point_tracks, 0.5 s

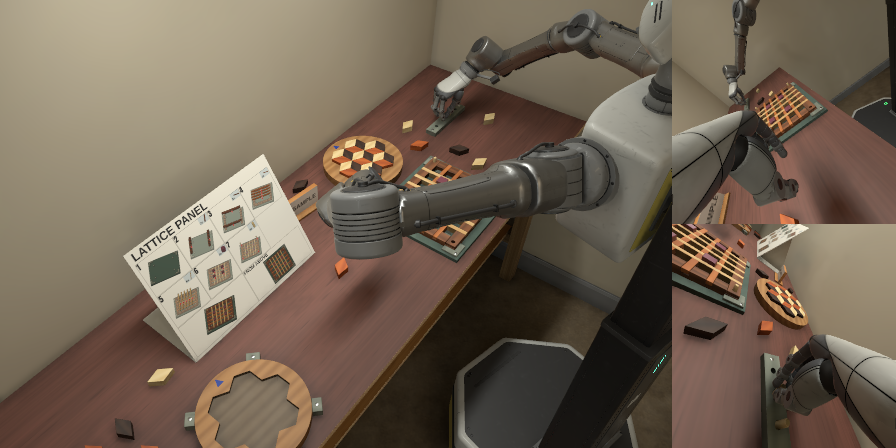R 357 -359 1919, -5 66 75, -93 25 -28, 0, tips 18 44 134, 26 60 135, 6 58 135, -11 44 67. L 96 44 1401, 5 67 74, -62 60 -50, 21, tips 14 -25 134, 17 -77 136, 7 -47 80, -11 -43 71. Base. Camera 1966, -2 -70 -71
0: (451.0, 83.1, 1.829)
1: (446.3, 113.0, 1.922)
2: (441.0, 114.2, 1.916)
3: (0.018, 0.044, 0.134)
4: (0.026, 0.060, 0.135)
5: (0.006, 0.058, 0.135)
6: (-0.011, 0.044, 0.067)
10: (375.0, 207.1, 1.312)
11: (369.9, 246.8, 1.391)
12: (379.9, 236.3, 1.411)
13: (0.014, -0.025, 0.134)
14: (0.017, -0.077, 0.136)
15: (0.007, -0.047, 0.080)
16: (-0.011, -0.043, 0.071)
base: (0.000, 0.000, 0.000)

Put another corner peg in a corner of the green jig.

0: (451.2, 72.4, 1.787)
1: (446.4, 103.5, 1.880)
2: (441.0, 104.7, 1.874)
3: (0.018, 0.050, 0.132)
4: (0.025, 0.056, 0.134)
5: (0.006, 0.056, 0.134)
6: (-0.011, 0.045, 0.063)
10: (375.0, 207.0, 1.312)
11: (369.9, 246.8, 1.391)
12: (379.9, 236.3, 1.411)
